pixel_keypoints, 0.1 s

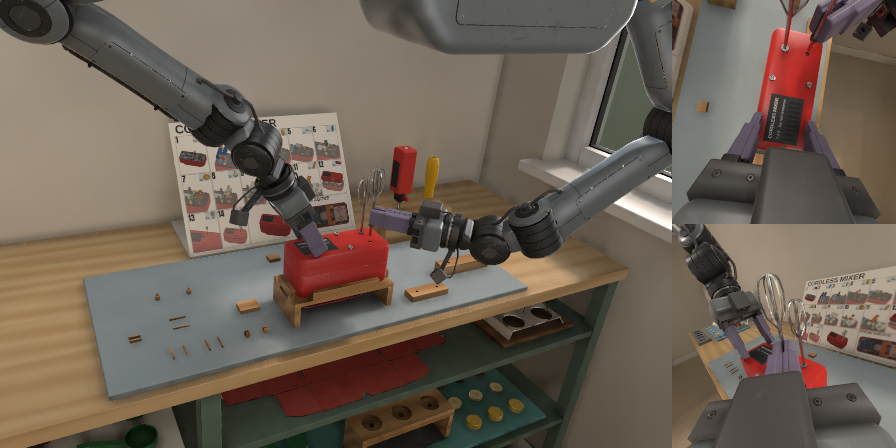R 76 -14 1043, -95 -20 22, 29 -40 87, 4. L -47 27 1023, 37 70 60, 46 42 -78, 60. Base. Camera 642, 7 -89 -44

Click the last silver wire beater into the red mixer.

R604508501539491503541485498 L446449501484537501465508501 B500500500
